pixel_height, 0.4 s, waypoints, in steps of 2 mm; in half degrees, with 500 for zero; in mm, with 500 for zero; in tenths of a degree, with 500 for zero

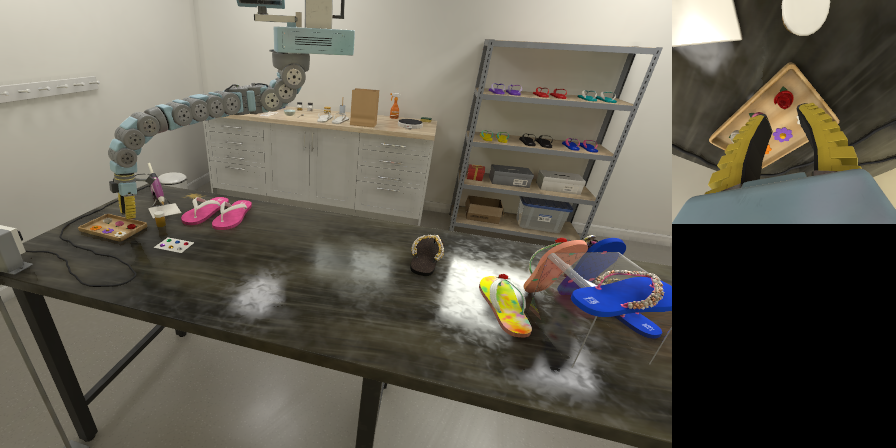R -746 630 1229, -9 99 -9, 69 0 -72, 36. Base. Camera 1589, 2 46 89, 100 -4 0

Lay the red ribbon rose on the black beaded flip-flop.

R129224457500505501499 B500500500
